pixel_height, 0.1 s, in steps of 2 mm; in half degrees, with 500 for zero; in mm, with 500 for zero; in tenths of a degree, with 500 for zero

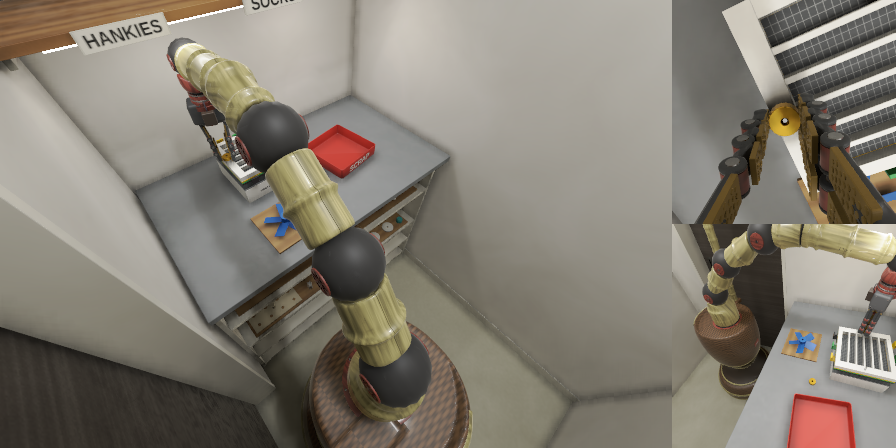R -346 567 697, 0 100 0, 94 0 35, 25. Base. Camera 1512, 0 80 60, 100 -1 0

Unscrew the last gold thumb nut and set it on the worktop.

R224152473500502500515 B500500500
